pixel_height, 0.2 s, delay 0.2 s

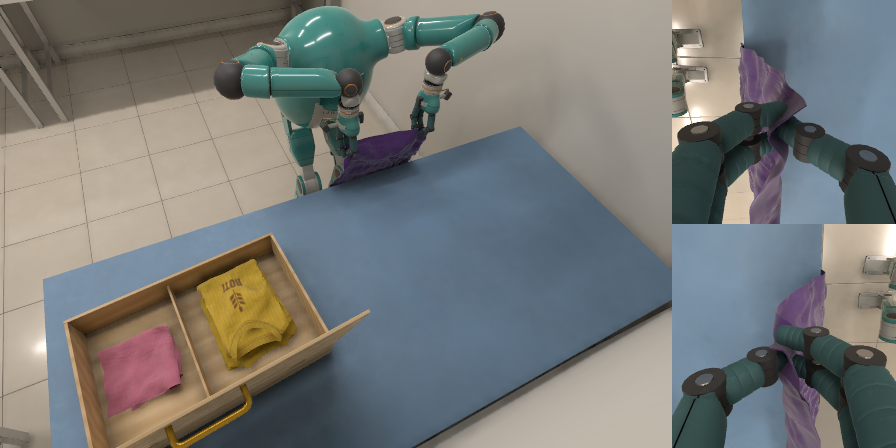R 82 841 855, 6 99 -8, -43 10 90, 0, tips 0 0 141, 12 2 143, -12 4 145. L 321 840 964, 1 99 -11, 41 -11 -91, 0, tips 0 3 142, 12 -4 143, -12 -5 144. Base. Camera 1030, 4 82 57, 100 -5 0

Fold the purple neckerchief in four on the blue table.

R347152188500500500500t500520486i500484491m500482489 Lt500481487i500516491m500516491 B500500500
